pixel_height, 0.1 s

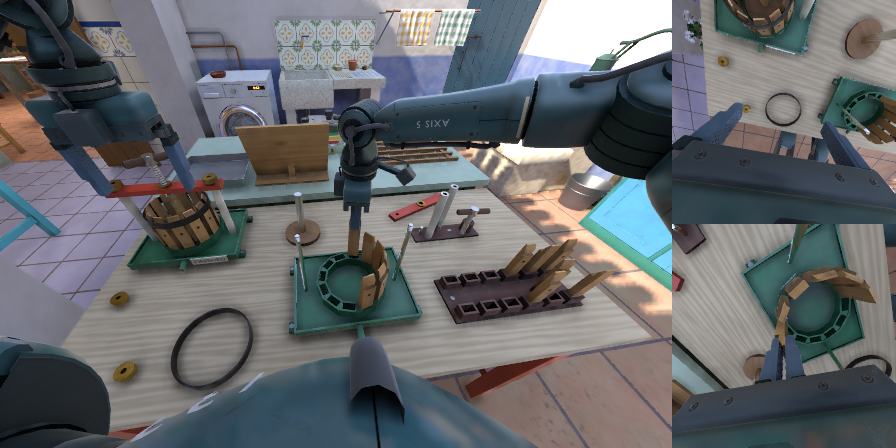R 43 333 365, 0 100 -1, -12 -1 -99, 6. L -293 190 295, -1 100 -2, 99 1 14, 110. Base. Head 7 43. Camera 510, 0 68 73, 100 0 0

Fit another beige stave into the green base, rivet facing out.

R354221175501501500494 L145183319 B500500500
